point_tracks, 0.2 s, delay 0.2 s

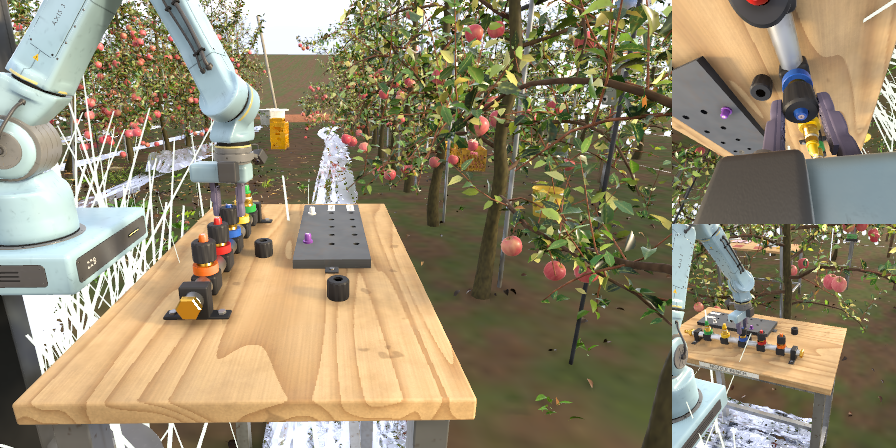R -182 -27 786, 0 95 30, -99 -3 10, 33. Camera 1155, 0 -95 -30
0: (232.0, 143.0, 0.750)
1: (250.7, 208.9, 0.784)
2: (223.0, 208.1, 0.789)

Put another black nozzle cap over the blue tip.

0: (226.2, 144.5, 0.740)
1: (235.2, 213.5, 0.758)
2: (227.7, 208.1, 0.793)
